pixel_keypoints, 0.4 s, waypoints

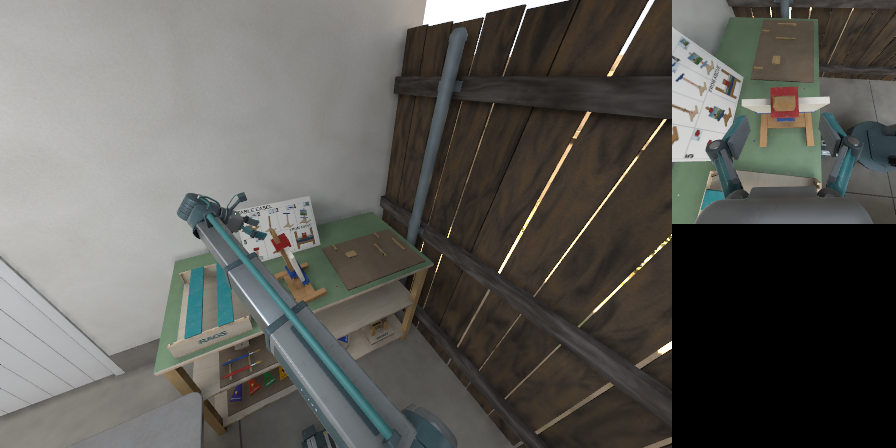R -282 22 837, 66 31 69, 52 47 -71, 86. Base. Camera 856, 0 -83 -55

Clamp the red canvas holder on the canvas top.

R383483466412489475420512462 B500500500
